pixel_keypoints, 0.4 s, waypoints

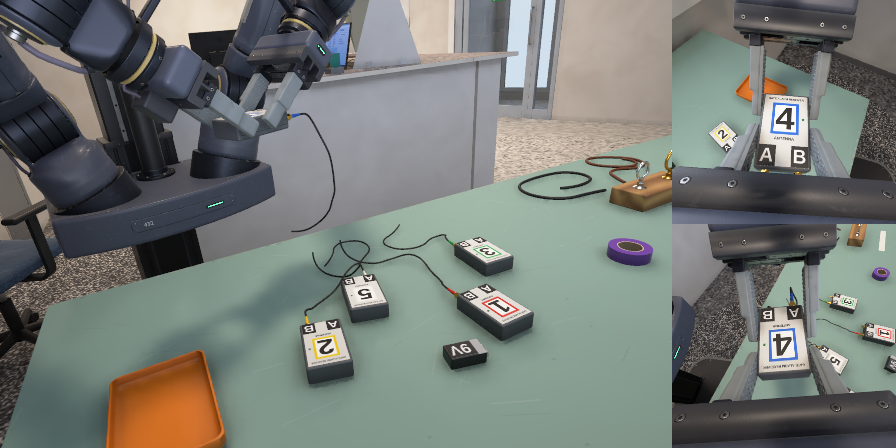R -133 -128 532, 56 33 76, 75 20 -63, 54. L -106 -146 558, -42 88 -21, -75 -20 63, 54. Camera 362, -9 -91 -40

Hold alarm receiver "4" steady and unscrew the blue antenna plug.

R312262500382348494411351506 L460232499401335506442340492
